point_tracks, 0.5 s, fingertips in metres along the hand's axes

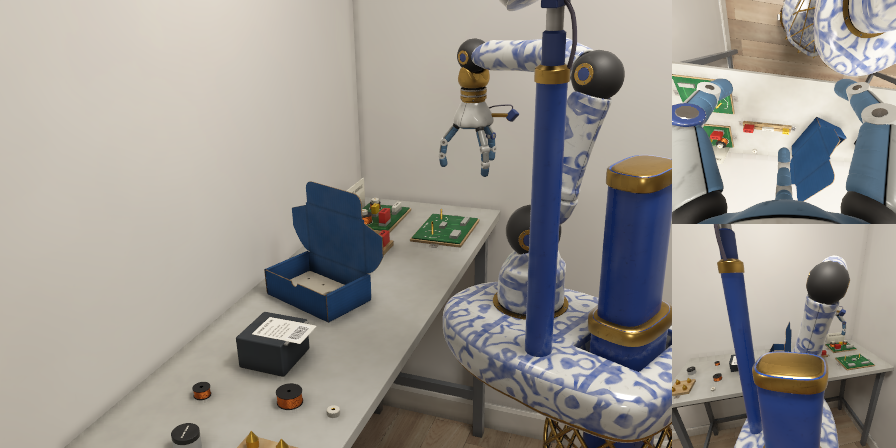R 326 -147 1724, 6 92 37, -74 30 -60, 122, tips 0 -69 147, 60 34 147, -60 34 147. Base. Camera 1691, -6 -93 -37
0: (472.4, 111.6, 1.679)
1: (490.3, 154.0, 1.767)
2: (452.9, 168.6, 1.681)
3 thumb: (0.000, -0.069, 0.147)
4 index: (0.060, 0.034, 0.147)
5 middle: (-0.060, 0.034, 0.147)
base: (0.000, 0.000, 0.000)

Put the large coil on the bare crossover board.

0: (437.4, 145.7, 1.602)
1: (452.9, 190.5, 1.680)
2: (422.0, 203.2, 1.614)
3 thumb: (0.000, -0.056, 0.147)
4 index: (0.041, 0.024, 0.147)
5 middle: (-0.041, 0.024, 0.147)
